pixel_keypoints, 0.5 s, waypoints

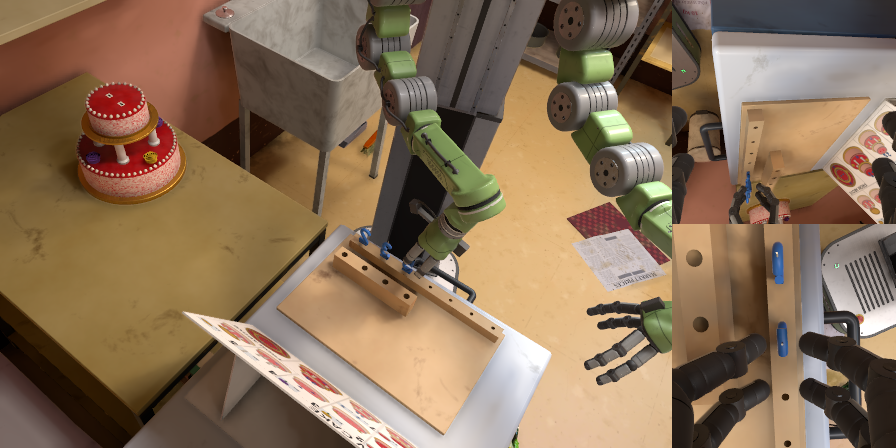R 179 77 1123, -28 49 83, 62 -57 54, 21, tips 18 -19 147, 18 18 147, -18 19 146, -18 -19 146. L 484 220 961, -66 43 62, -40 49 -77, 126, tips 19 74 146, 18 -74 146, -18 -74 146, -18 74 146. Base. Camera 990, 10 -63 -77

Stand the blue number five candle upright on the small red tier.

R606517511577562512583551505t500509501i500491501m500491501r500509501 L827645500t500500500i500500500m500501500r500499500 B500500500
